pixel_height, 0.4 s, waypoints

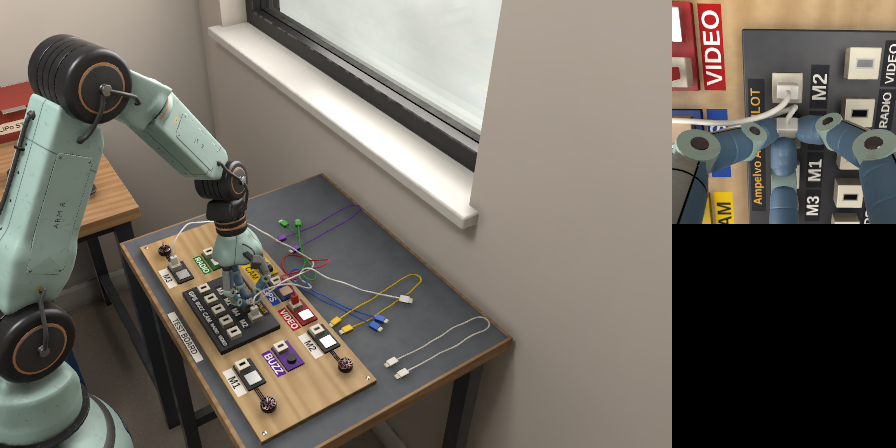R -175 879 905, 13 97 -20, -99 12 -8, 7, tips 0 -12 147, 13 9 147, -5 3 144. Base. Camera 934, 0 61 79, 100 0 0

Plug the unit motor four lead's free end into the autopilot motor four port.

R246294055510497511493t500507497i493494497m501500499 B500500500
